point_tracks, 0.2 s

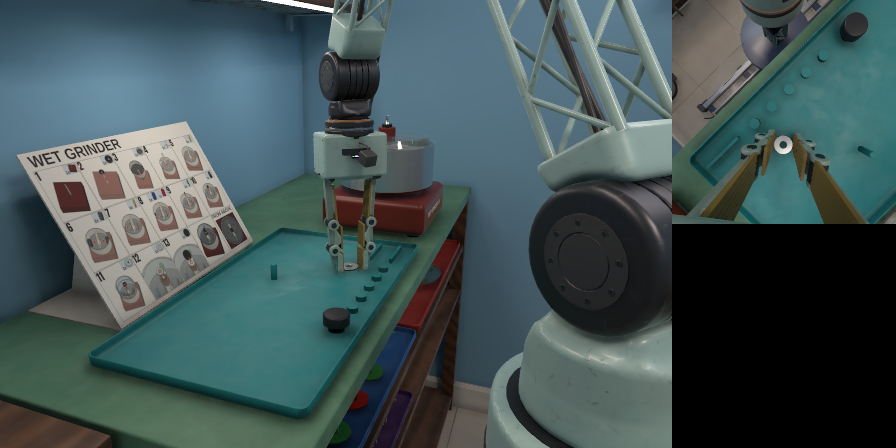R 28 65 1024, 2 97 26, -96 9 -27, 35. Base. Camera 408, 0 -95 -31
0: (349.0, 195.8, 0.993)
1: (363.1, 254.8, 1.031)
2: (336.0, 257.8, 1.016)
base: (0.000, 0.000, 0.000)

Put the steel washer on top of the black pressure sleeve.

0: (349.2, 196.1, 0.993)
1: (362.7, 255.2, 1.031)
2: (336.7, 258.1, 1.017)
